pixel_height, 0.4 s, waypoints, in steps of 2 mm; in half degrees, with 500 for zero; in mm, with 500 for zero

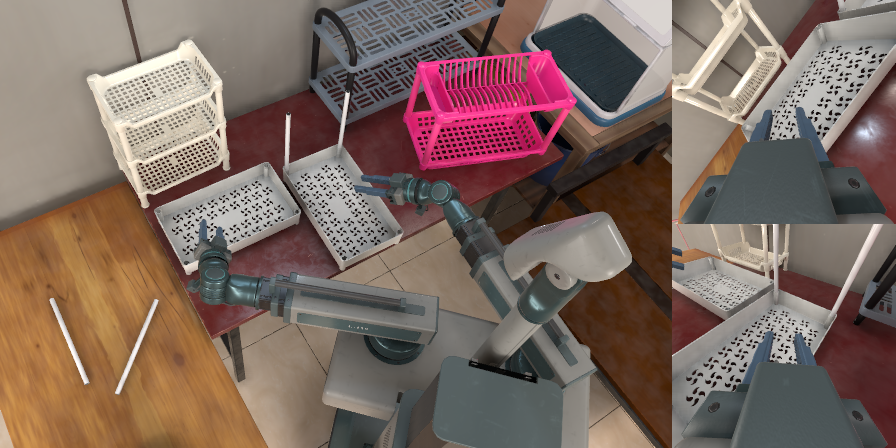R 191 1357 949, -80 45 40, 46 3 89, 30. L -196 1360 790, -16 46 88, 85 51 -11, 34. Camera 2214, 8 85 51, 100 -9 0

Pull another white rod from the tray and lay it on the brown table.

R361168425497537499500 L259194429502526472500
